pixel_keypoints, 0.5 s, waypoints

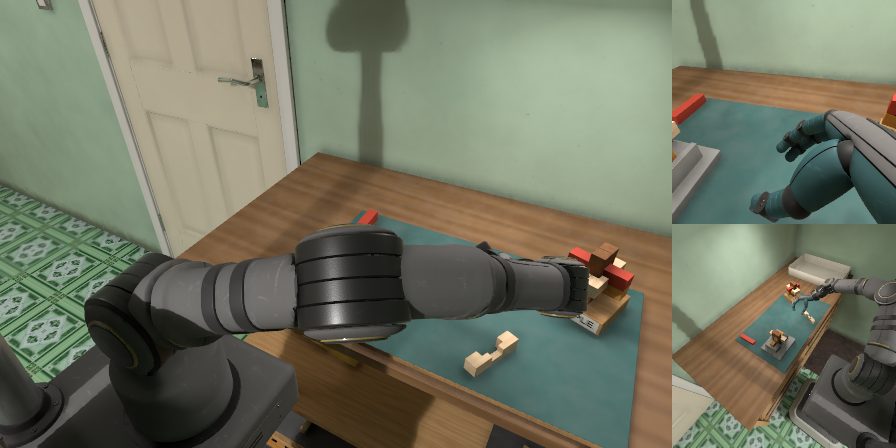R 218 94 765, -56 39 73, 60 -42 68, 46, tips 13 10 105, 18 69 105, 4 69 105. Base. Camera 1462, -4 -81 -58

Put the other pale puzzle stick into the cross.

R760657435672680453693645453t500501500i500499500m500499500 B500500500
